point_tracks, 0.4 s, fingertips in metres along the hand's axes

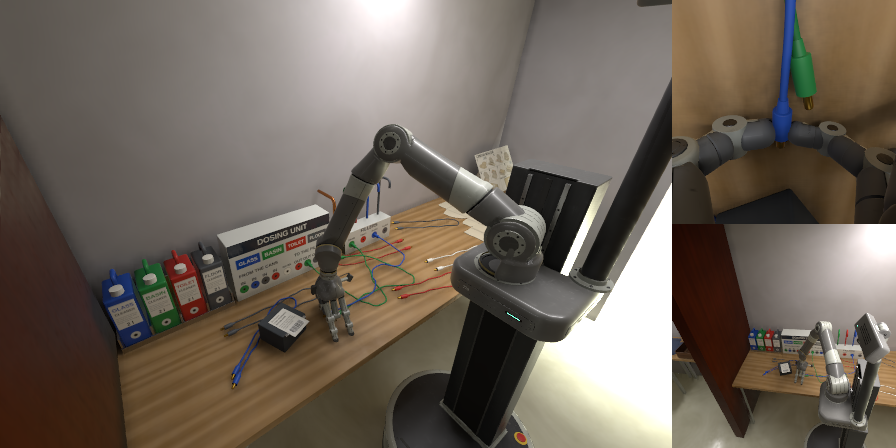R -29 340 1117, -2 92 40, 48 36 -80, 8, tips 0 -19 157, 30 114 166, 0 13 159, -30 112 167. Base. Camera 841, -1 -88 -48
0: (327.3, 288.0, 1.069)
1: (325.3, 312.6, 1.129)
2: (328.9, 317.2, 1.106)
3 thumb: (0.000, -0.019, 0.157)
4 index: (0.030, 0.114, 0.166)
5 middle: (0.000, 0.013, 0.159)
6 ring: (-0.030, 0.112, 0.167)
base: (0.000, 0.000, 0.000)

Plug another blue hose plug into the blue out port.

0: (324.3, 282.8, 1.090)
1: (323.1, 307.6, 1.148)
2: (324.9, 310.9, 1.131)
3 thumb: (0.000, -0.007, 0.151)
4 index: (0.030, 0.106, 0.171)
5 middle: (0.000, -0.007, 0.148)
6 ring: (-0.030, 0.105, 0.172)
